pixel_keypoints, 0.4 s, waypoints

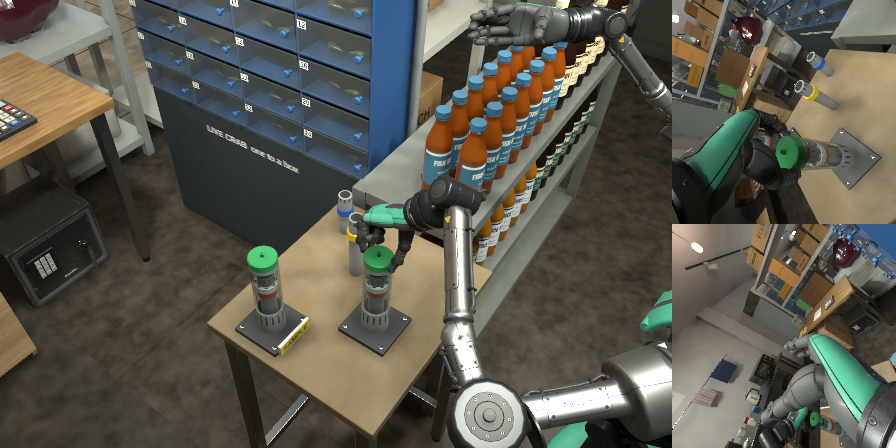R 292 -337 1010, -64 45 -62, -77 -39 51, 96, tips 15 -12 123, 21 106 124, 4 106 125, -13 107 122, -28 104 102. L 78 56 1071, -25 81 53, 63 55 -55, 48, tips 16 -13 125, 25 -76 125, 6 -77 125, -10 -43 56, -22 -42 51. Camera 996, -2 -72 -69

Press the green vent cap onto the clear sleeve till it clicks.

R698184500700218500638195500t500500500 L563463500555563498528526502t500504500i500497500m500497500r500500500l500501500
